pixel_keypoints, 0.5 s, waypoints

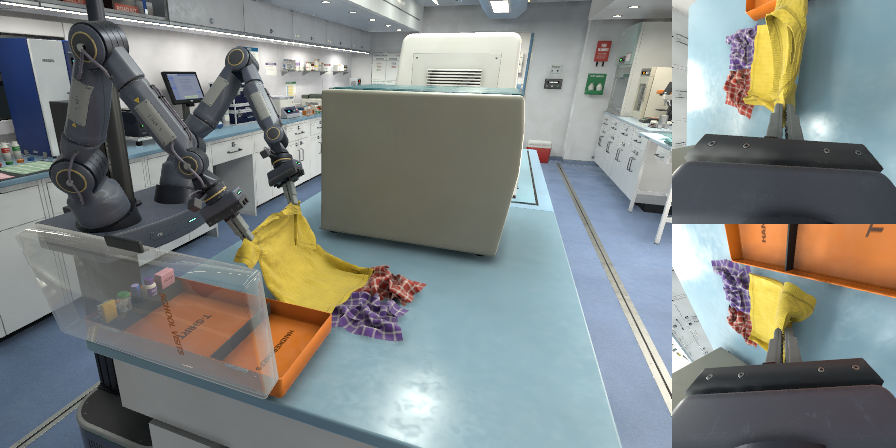R -224 34 1063, 53 80 28, -84 44 33, 3. L -134 -68 1295, 26 93 -27, -80 37 48, 4. Base. Camera 579, 2 -94 -34

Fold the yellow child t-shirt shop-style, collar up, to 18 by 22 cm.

R371480533397538535393540532 L435433525438487528442485532 B500500500
